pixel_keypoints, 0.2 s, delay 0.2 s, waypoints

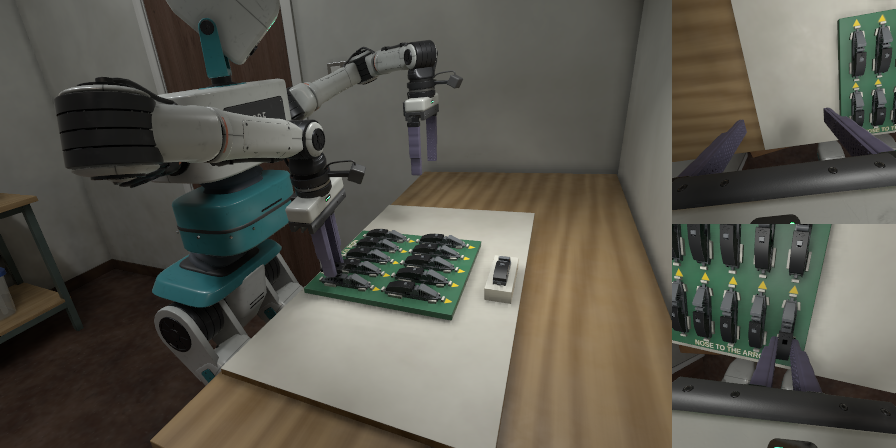R -6 80 767, 20 84 51, -44 54 -72, 21. L 230 -158 1018, 12 92 37, -47 38 -80, 128. Base. Camera 426, -12 -92 -37

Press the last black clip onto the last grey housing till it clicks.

R484490505500562494495572514 L585338500577420496595397503 B500500500
